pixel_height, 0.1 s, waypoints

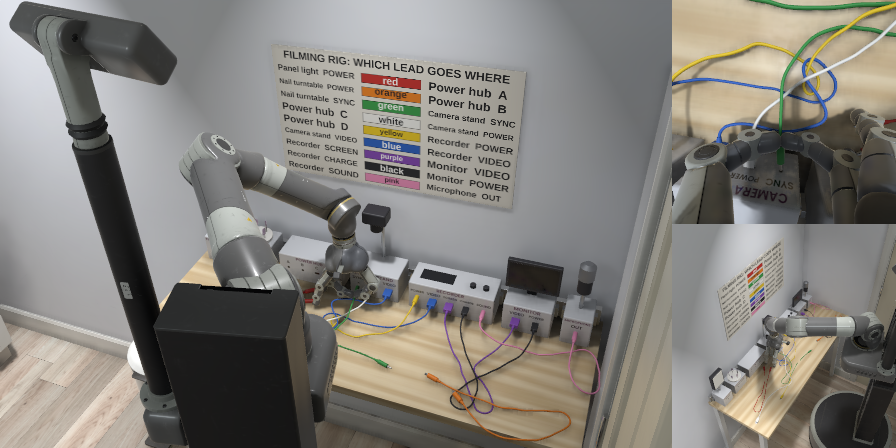R -30 1275 1418, 7 100 -5, -95 8 31, 0, tips 0 -15 158, 30 95 176, 0 5 161, -30 95 176. Base. Camera 1312, -3 59 81, 100 6 0

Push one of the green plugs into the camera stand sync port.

R352296035500500500501t500509495i500500500m500485490r500500499 B500500500
